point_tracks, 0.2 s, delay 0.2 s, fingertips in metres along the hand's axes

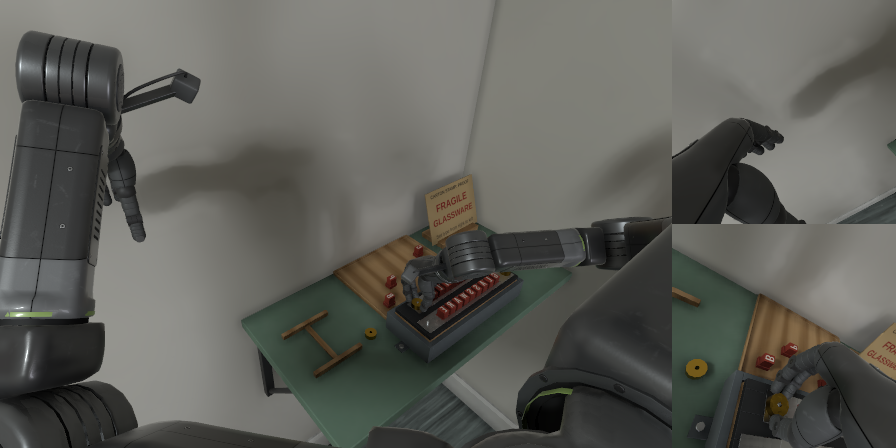R 174 163 879, 0 83 56, -36 -52 77, 20, tips 11 29 124, 25 63 125, 8 66 126, -10 43 56, -22 41 51. L -280 -15 547, 0 83 56, 61 44 -66, 96, tips 15 12 123, 21 -106 124, 4 -106 125, -13 -107 122, -28 -104 102. Base. Camera 704, 0 -83 -56
0: (423.1, 255.2, 0.812)
1: (421.5, 306.0, 0.863)
2: (411.8, 293.4, 0.894)
3 thumb: (0.011, 0.029, 0.124)
4 index: (0.025, 0.063, 0.125)
5 middle: (0.008, 0.066, 0.126)
6 ring: (-0.010, 0.043, 0.056)
7 little: (-0.022, 0.041, 0.051)
10: (94.1, 124.0, 0.480)
11: (136.8, 231.2, 0.509)
12: (112.8, 194.0, 0.585)
13 thumb: (0.015, 0.012, 0.123)
14 index: (0.021, -0.106, 0.124)
15 middle: (0.004, -0.106, 0.125)
16 ring: (-0.013, -0.107, 0.122)
17 little: (-0.028, -0.104, 0.102)
base: (0.000, 0.000, 0.000)

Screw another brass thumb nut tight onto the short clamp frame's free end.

0: (424.1, 248.9, 0.802)
1: (424.6, 303.5, 0.847)
2: (410.6, 285.5, 0.892)
3 thumb: (0.014, 0.020, 0.124)
4 index: (0.024, 0.073, 0.125)
5 middle: (0.007, 0.073, 0.125)
6 ring: (-0.010, 0.041, 0.062)
7 little: (-0.022, 0.039, 0.056)
10: (94.7, 123.7, 0.480)
11: (137.4, 230.9, 0.509)
12: (113.3, 193.8, 0.585)
